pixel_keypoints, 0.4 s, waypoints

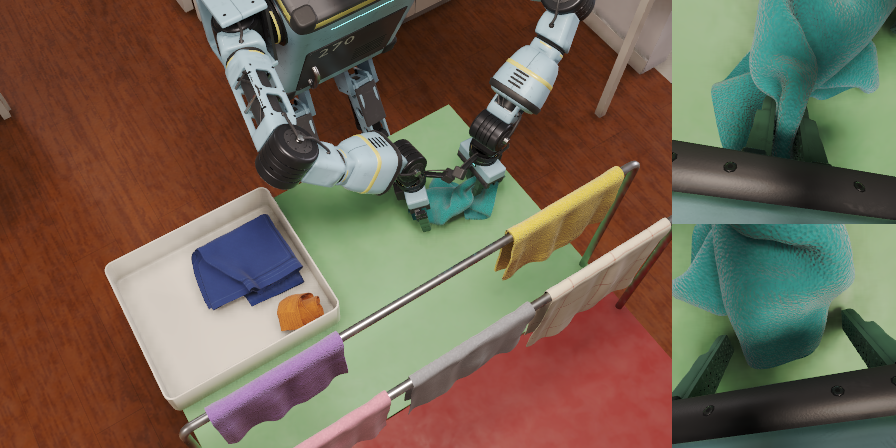R 201 -43 1812, 25 45 86, 16 86 -49, 108. L 323 -88 1793, -2 53 85, -51 -74 45, 17. Base. Camera 2372, -4 -49 -87

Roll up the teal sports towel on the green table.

R577435499581440498591504500 L645396500632436499639449501 B500500500
